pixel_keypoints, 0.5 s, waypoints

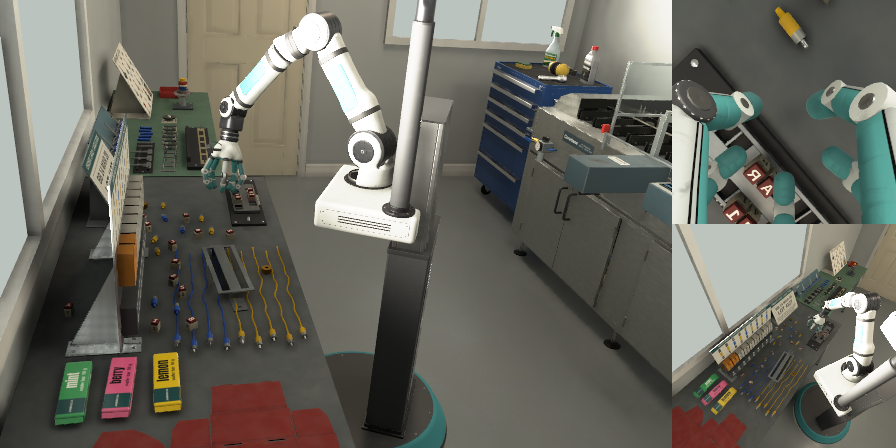R -368 -121 2067, -17 98 14, -19 -17 97, 62, tips 0 -39 147, 37 -12 146, 23 32 146, -23 31 146, -37 -12 147. Base. Camera 883, 8 -90 -42

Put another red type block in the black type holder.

R356413446343472448344460453t500500500i500500500m500500500r500500500l500500500 B500500500
